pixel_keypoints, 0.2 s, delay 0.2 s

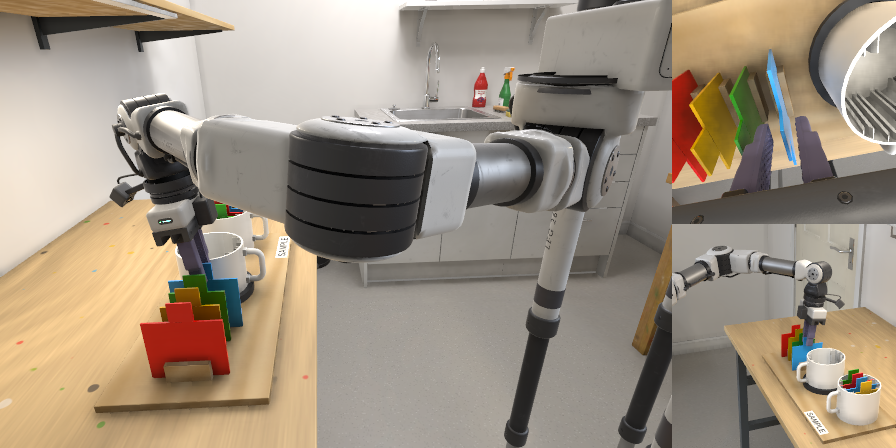R -204 71 603, 16 91 39, -4 -39 92, 22. Base. Camera 412, -2 -92 -39

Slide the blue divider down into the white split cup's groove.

R341459500363573517367564484
